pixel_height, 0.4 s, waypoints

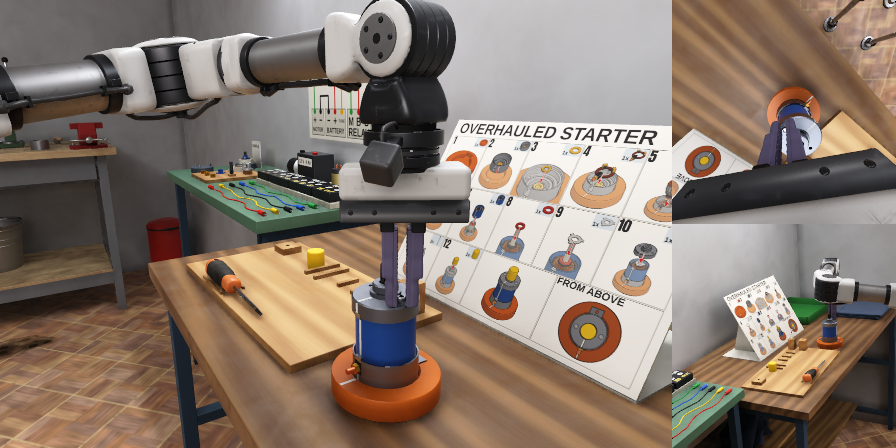R 59 175 411, 1 100 0, -100 1 9, 8. Camera 298, 0 25 97, 100 2 0

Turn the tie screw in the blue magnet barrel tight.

R404291123499417500515
